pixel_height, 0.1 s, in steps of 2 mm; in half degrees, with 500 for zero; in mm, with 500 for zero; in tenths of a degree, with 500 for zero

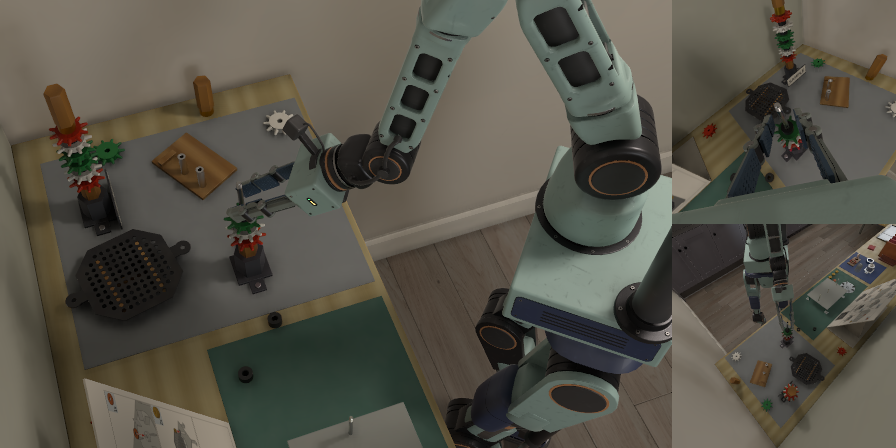R -134 1113 806, -74 64 18, 23 0 97, 36. Base. Camera 2111, 0 83 56, 100 0 0

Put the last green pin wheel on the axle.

R244181521 B500500500
